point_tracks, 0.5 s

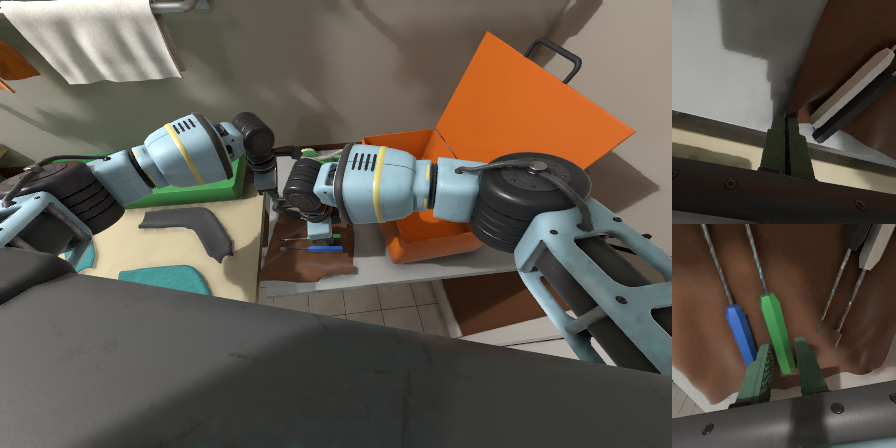R -20 28 583, 16 47 87, -8 -87 48, 24. L -178 -81 656, 0 54 84, 15 83 -53, 2. Base. Head 9 57. Camera 1308, 0 -54 -84
0: (316.7, 209.6, 0.479)
1: (327.7, 241.2, 0.573)
2: (326.7, 226.2, 0.594)
10: (263.2, 164.5, 0.555)
11: (274.3, 198.4, 0.650)
12: (274.2, 192.7, 0.662)
base: (0.000, 0.000, 0.000)
head: (0.162, 0.999)

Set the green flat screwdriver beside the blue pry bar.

0: (316.4, 208.4, 0.475)
1: (327.6, 240.3, 0.569)
2: (326.5, 225.4, 0.590)
10: (263.2, 164.4, 0.554)
11: (274.3, 199.9, 0.647)
12: (274.2, 191.0, 0.665)
head: (0.161, 0.999)
